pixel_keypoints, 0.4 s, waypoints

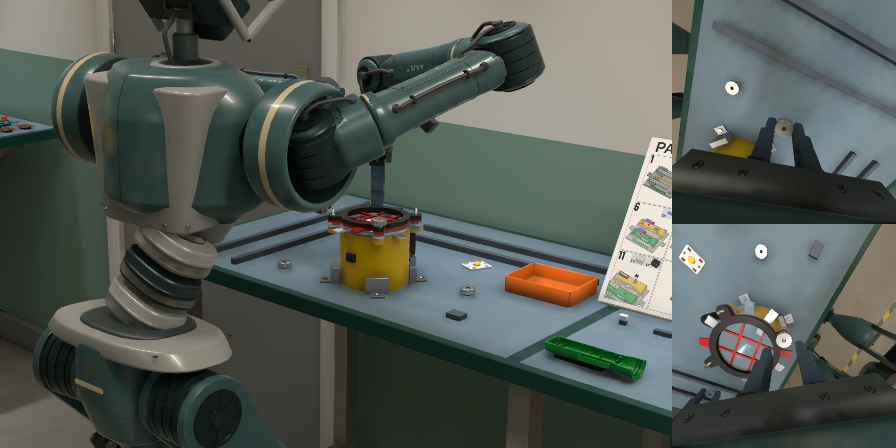R 70 -46 1892, -1 96 28, -8 28 -96, 32. L -28 -38 2124, -1 96 28, 52 -24 82, 24. Base. Camera 659, 1 -96 -28

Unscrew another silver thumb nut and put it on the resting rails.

R543355500 L485432509488519507479526511 B500500500
